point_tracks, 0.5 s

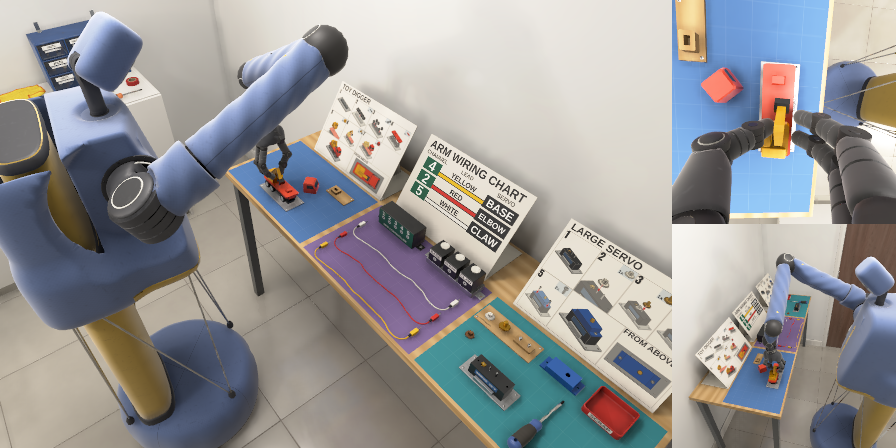R -220 -193 1727, 7 83 55, -80 38 -47, 22, tips 0 -23 176, 15 22 179, -15 21 178. Base. Camera 1154, 0 -72 -69
0: (269.2, 138.9, 1.661)
1: (279.2, 167.8, 1.737)
2: (269.2, 171.6, 1.717)
3: (0.000, -0.023, 0.176)
4: (0.015, 0.022, 0.179)
5: (-0.015, 0.021, 0.178)
base: (0.000, 0.000, 0.000)

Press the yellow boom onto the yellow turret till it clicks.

0: (272.7, 141.6, 1.641)
1: (280.4, 167.7, 1.733)
2: (269.3, 172.2, 1.711)
3: (0.000, -0.028, 0.178)
base: (0.000, 0.000, 0.001)
